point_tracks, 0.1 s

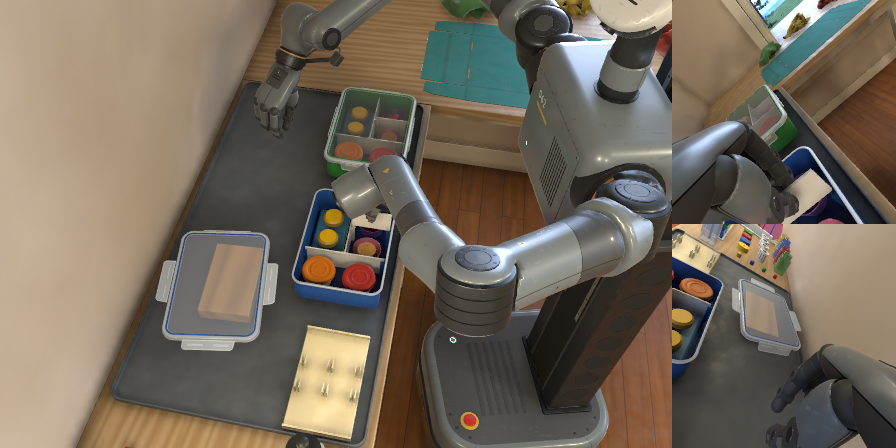R -116 -203 1424, 0 62 78, -61 62 -50, 4, tips 17 32 124, 25 60 125, 6 44 75, -13 40 67. L 73 -21 1331, -1 57 82, -23 80 -56, 0, tips 17 -39 123, 24 -54 125, 6 -53 125, -13 -42 57. Camera 1126, 0 -63 -78
0: (276.8, 82.7, 1.330)
1: (284.0, 124.3, 1.430)
2: (276.8, 130.4, 1.418)
3: (0.017, 0.032, 0.124)
4: (0.025, 0.060, 0.125)
5: (0.006, 0.044, 0.075)
6: (-0.013, 0.040, 0.067)
10: (375.2, 174.0, 1.232)
11: (370.8, 216.3, 1.325)
12: (372.7, 208.4, 1.336)
13: (0.017, -0.039, 0.123)
14: (0.024, -0.054, 0.125)
15: (0.006, -0.053, 0.125)
16: (-0.013, -0.042, 0.057)

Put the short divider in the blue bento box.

0: (276.9, 82.6, 1.331)
1: (284.1, 124.2, 1.430)
2: (277.0, 130.2, 1.419)
3: (0.016, 0.032, 0.124)
5: (0.006, 0.044, 0.074)
10: (375.0, 177.0, 1.240)
11: (370.5, 218.9, 1.333)
12: (372.5, 211.0, 1.344)
13: (0.018, -0.052, 0.118)
14: (0.023, -0.046, 0.122)
15: (0.006, -0.047, 0.122)
16: (-0.013, -0.043, 0.056)
